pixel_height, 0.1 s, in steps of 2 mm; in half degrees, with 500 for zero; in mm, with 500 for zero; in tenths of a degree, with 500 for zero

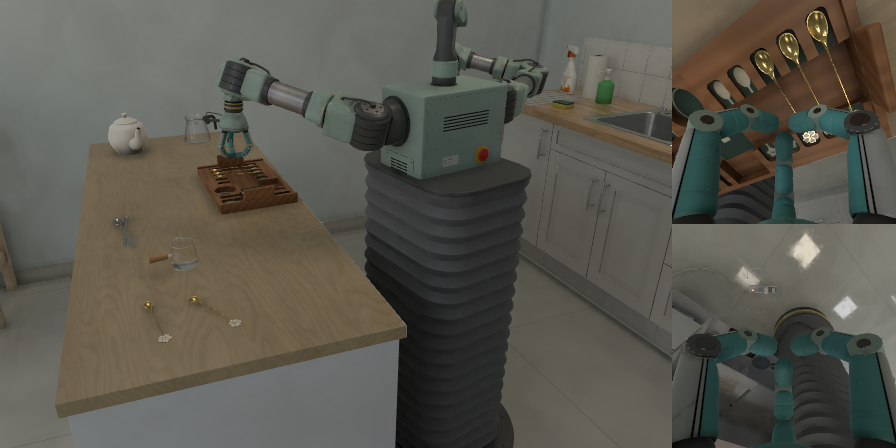R 399 513 2029, 1 100 0, 52 -1 -86, 17, tips 0 -16 133, 14 8 133, -15 8 132. L -337 548 1760, -7 100 -3, -38 0 93, 12, tips 0 14 133, 12 -7 132, -12 -7 133. Base. Camera 1598, -1 41 91, 100 1 0

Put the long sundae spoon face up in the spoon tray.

R447122542500500500501t500500500i500500500m501500500 L233152532500500500500t500501499i500500500m500500499 B500500500
